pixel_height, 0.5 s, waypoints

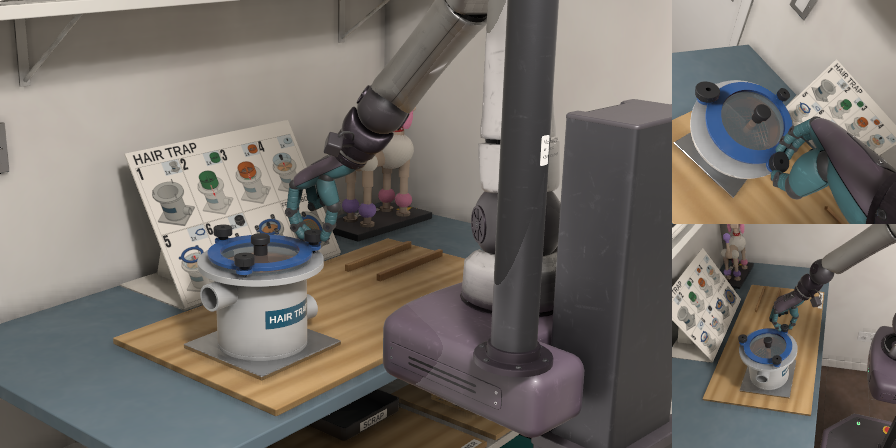R -34 488 1544, 1 100 0, -87 1 50, 22, tips 15 28 124, 23 66 125, 6 64 125, -10 43 56, -22 42 51. Base. Camera 685, 0 29 96, 100 0 0

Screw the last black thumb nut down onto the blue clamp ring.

R313231197501538500486t505513496i499493499m500496499r500500500l501500501 B500500500
